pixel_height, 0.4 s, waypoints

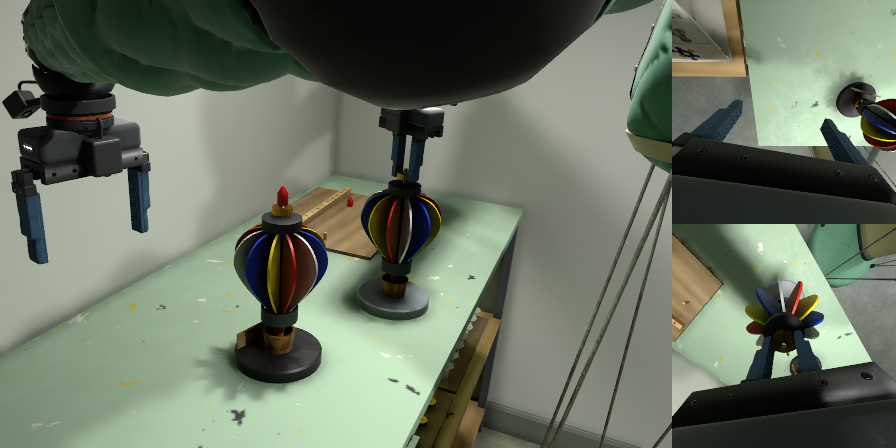R 141 282 1025, 0 100 0, 64 0 -77, 29. L -252 256 601, 1 100 0, 61 0 80, 110. Base. Camera 547, 2 35 93, 100 -6 0

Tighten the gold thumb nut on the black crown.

R404171265500568500471 L091234291500500500500 B500500500
